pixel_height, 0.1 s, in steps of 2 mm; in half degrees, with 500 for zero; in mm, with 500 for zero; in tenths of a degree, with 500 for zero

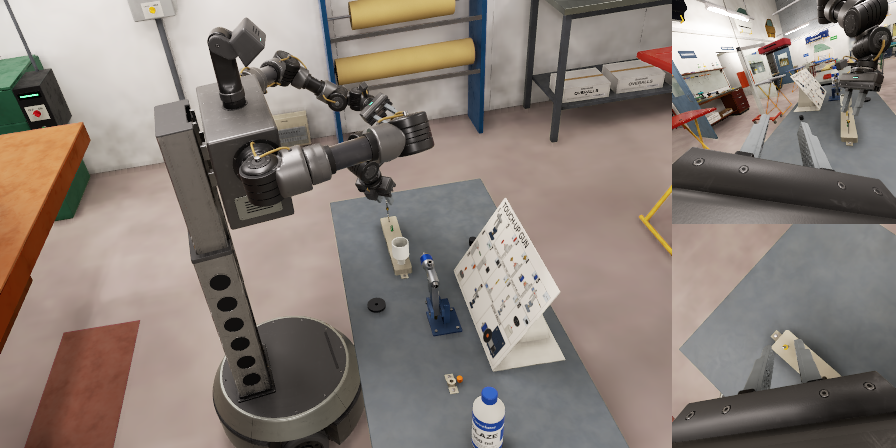R 22 1123 1571, 27 89 38, 86 -5 -51, 30. L 72 999 1877, 51 -1 -86, -75 47 -46, 41. Base. Camera 1967, -7 61 79, 99 12 0

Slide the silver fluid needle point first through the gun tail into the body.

R384199421 L390117484 B500500500
